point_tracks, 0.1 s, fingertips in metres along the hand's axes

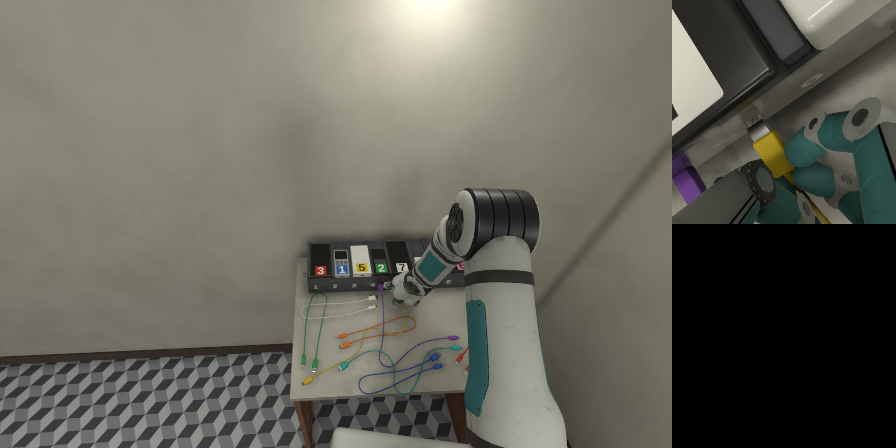R 219 234 1051, -5 35 93, 1 94 -35, 20, tips 0 28 100, 14 -5 133, 9 10 132, -9 10 132, -15 -5 133. Base. Camera 922, 0 -73 -69
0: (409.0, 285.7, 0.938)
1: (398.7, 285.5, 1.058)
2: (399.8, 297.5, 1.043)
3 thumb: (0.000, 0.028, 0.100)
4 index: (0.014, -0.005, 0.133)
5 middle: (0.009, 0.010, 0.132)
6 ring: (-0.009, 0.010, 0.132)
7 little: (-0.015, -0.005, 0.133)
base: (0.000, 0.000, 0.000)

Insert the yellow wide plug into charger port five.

0: (408.6, 284.6, 0.941)
1: (398.6, 286.1, 1.058)
2: (399.2, 293.7, 1.049)
4 index: (0.009, -0.002, 0.130)
5 middle: (0.004, 0.007, 0.128)
6 ring: (-0.004, 0.007, 0.128)
7 little: (-0.009, -0.002, 0.129)
